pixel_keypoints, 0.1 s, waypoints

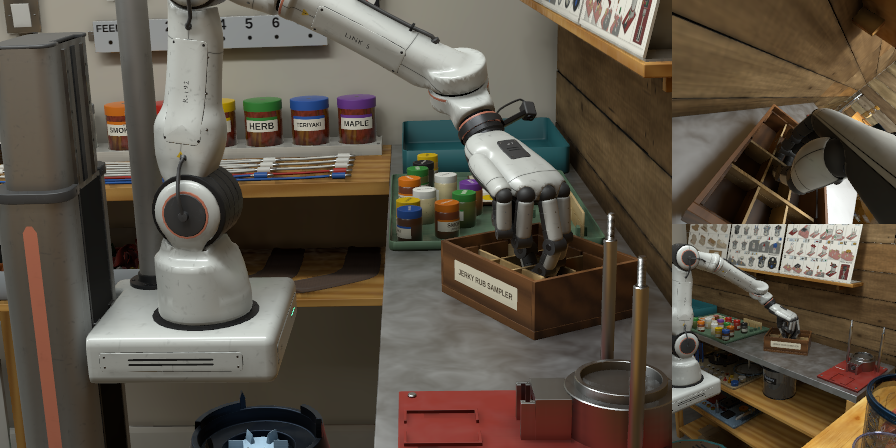R 276 59 1465, 8 98 18, 47 12 -87, 1, tips 22 56 176, 34 79 178, 10 78 178, -14 61 79, -31 60 72. Base. Camera 509, -4 -96 -26

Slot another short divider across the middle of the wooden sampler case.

R694421498692547500704552497t500498500i500504500m500504500r500500499l501499501 B501500500
